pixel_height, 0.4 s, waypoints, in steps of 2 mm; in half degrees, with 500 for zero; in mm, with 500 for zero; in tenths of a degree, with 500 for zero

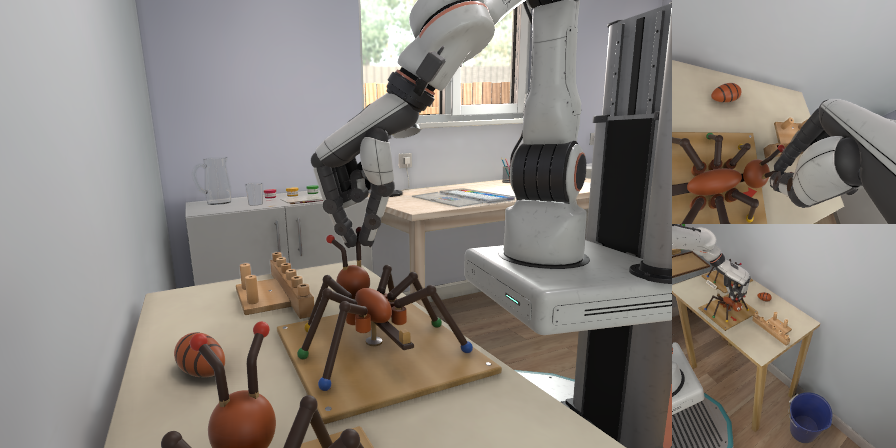R 24 138 568, 4 100 3, -95 3 32, 0, tips 21 55 176, 23 77 179, 9 64 89, -15 61 80, -32 59 72. Base. Camera 992, -1 21 98, 100 5 0

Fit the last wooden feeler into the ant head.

R357234426500501499500t504523491i504477491m500500500r501500501l501500500
